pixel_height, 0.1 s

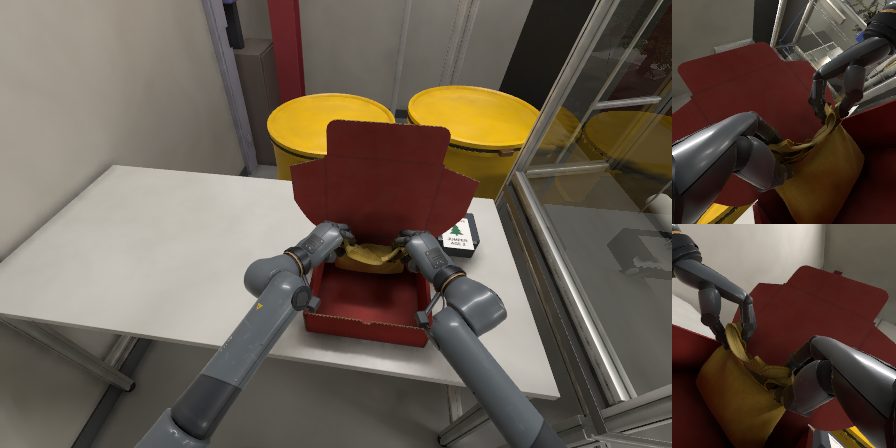R 149 543 438, -27 73 63, -29 -69 67, 2, tips 16 38 123, 24 56 124, 6 58 124, -13 52 121. L 25 545 456, 46 73 50, -48 68 -55, 3, tips 16 -37 123, 24 -57 125, 6 -57 125, -13 -51 121. Base. Head 7 46. Camera 669, 0 72 70, 100 0 0

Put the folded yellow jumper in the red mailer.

R399253124499500499498t503518493i499489496m500495498r500500500 L345247121499500501497t503481493i499512495m500507497r500500500 B500500500
